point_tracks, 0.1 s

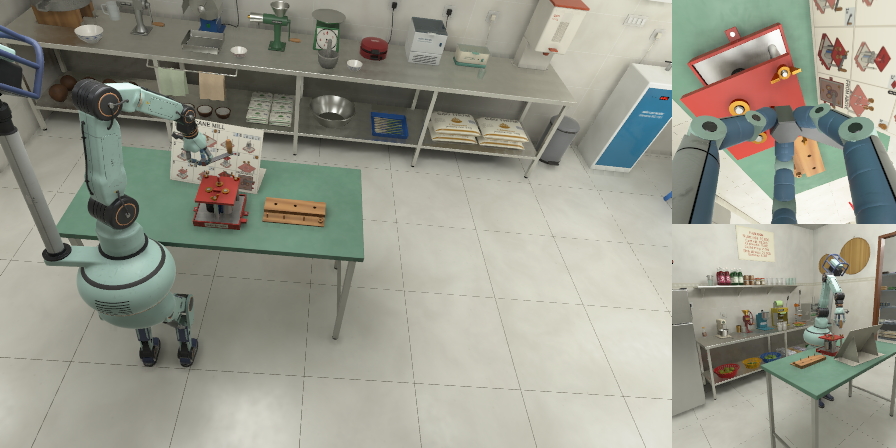R -553 -263 1783, 5 57 82, 77 -55 33, 18, tips 0 -16 146, 15 9 146, -15 9 146. Base. Camera 1437, 11 -68 -73
0: (192.7, 138.7, 1.685)
1: (198.0, 162.0, 1.777)
2: (205.9, 157.5, 1.790)
3: (0.000, -0.016, 0.146)
4: (0.015, 0.009, 0.146)
5: (-0.015, 0.009, 0.146)
base: (0.000, 0.000, 0.000)

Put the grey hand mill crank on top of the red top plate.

0: (200.7, 141.3, 1.682)
1: (207.9, 163.7, 1.776)
2: (212.8, 161.0, 1.783)
3: (0.000, 0.005, 0.135)
4: (-0.013, -0.009, 0.124)
5: (0.013, -0.008, 0.126)
